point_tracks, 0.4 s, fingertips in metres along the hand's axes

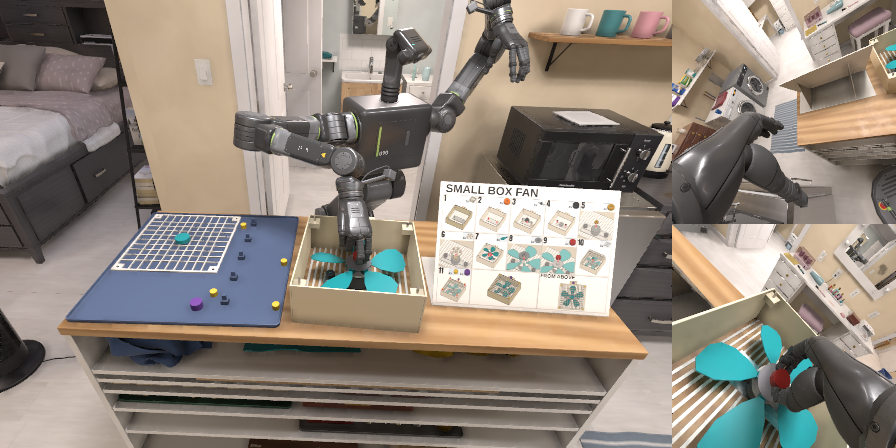R 56 74 879, -2 84 55, 17 54 -82, 24, tips 15 27 125, 24 66 126, 7 67 126, -10 42 58, -22 40 53. L 499 -455 1088, -3 84 55, -39 -51 76, 96, tips 15 12 123, 21 -106 124, 4 -106 125, -13 -107 122, -28 -104 102. Base. Camera 640, 3 -84 -55
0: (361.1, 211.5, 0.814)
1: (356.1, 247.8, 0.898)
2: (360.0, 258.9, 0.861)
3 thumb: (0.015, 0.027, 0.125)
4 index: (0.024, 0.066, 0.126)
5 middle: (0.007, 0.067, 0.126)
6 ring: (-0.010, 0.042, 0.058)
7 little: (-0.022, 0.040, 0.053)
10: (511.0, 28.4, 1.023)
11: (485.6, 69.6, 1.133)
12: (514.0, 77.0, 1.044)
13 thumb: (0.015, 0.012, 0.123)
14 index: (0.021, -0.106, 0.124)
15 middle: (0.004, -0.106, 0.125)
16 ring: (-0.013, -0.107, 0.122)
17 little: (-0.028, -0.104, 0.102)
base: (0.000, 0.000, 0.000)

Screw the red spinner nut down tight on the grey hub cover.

0: (361.5, 211.9, 0.815)
1: (362.3, 251.0, 0.890)
2: (354.1, 256.0, 0.872)
3 thumb: (0.016, 0.034, 0.123)
4 index: (0.023, 0.060, 0.124)
5 middle: (0.006, 0.063, 0.124)
6 ring: (-0.010, 0.042, 0.057)
7 little: (-0.021, 0.040, 0.053)
10: (511.0, 28.4, 1.023)
11: (485.6, 69.7, 1.133)
12: (514.0, 77.0, 1.044)
